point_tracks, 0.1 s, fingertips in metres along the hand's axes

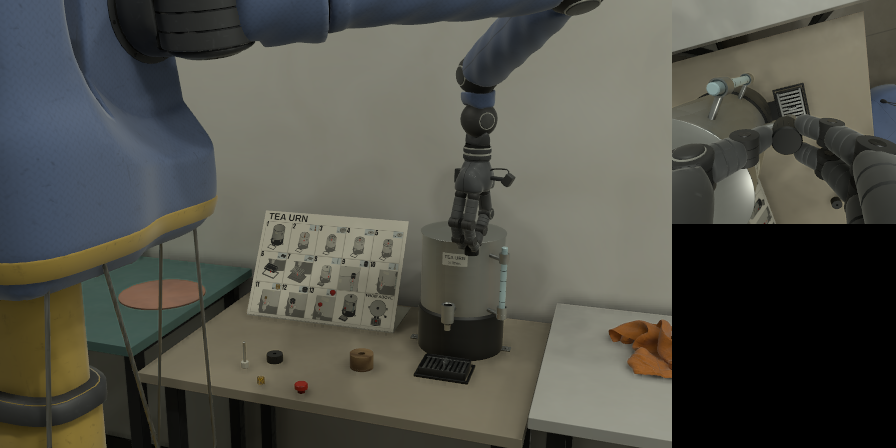R 301 33 1660, 0 97 26, -61 20 -76, 19, tips 0 -22 176, 15 20 178, -15 21 178. Base. Camera 779, -1 -97 -26
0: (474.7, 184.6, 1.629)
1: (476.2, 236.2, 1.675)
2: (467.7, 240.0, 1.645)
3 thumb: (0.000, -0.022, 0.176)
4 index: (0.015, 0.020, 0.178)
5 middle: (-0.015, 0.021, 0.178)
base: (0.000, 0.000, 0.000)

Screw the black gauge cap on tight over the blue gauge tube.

0: (494.4, 172.4, 1.633)
1: (494.1, 224.7, 1.673)
2: (489.1, 227.1, 1.654)
3 thumb: (0.000, -0.007, 0.171)
4 index: (0.015, 0.009, 0.174)
5 middle: (-0.015, 0.010, 0.174)
